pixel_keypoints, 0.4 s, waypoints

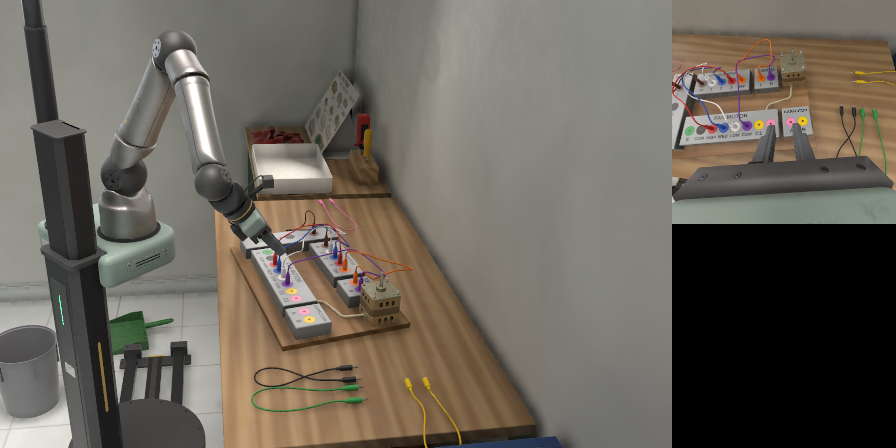R -133 52 1542, 56 62 55, 36 42 -83, 23. Base. Camera 1805, 5 -90 -43

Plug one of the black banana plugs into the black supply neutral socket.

R416499488451538486450559488 B500500500
